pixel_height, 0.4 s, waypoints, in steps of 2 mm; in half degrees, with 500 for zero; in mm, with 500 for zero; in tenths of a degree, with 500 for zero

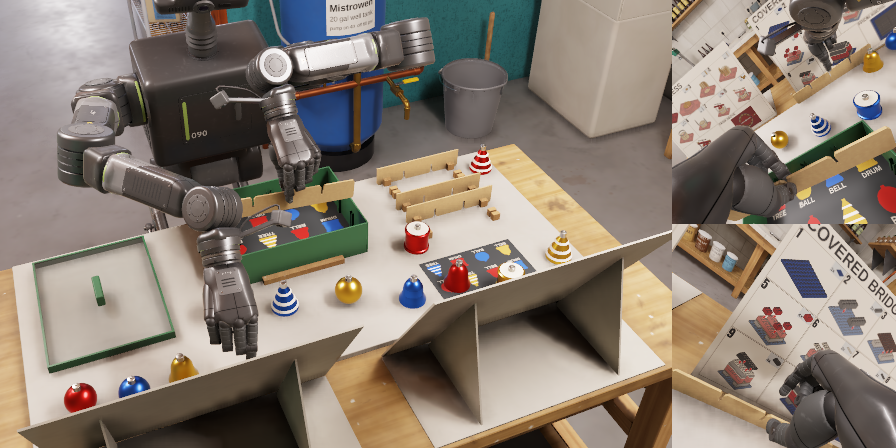R -146 897 804, 4 99 -15, 26 -16 -95, 17, tips 15 24 124, 15 69 125, 6 44 74, -10 40 66, -21 39 60. L -95 838 1121, -2 100 -5, -45 4 89, 0, tips 15 -39 124, 17 -52 126, 7 -45 63, -10 -43 56, -22 -42 51. Base. Camera 1852, -1 63 78, 100 1 0

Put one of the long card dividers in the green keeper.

R247348478500500500499t500501501i500500500m500500500l500500500 L287197503500497500500t501490497i502509496m500501501r500500500l500500500 B500500500
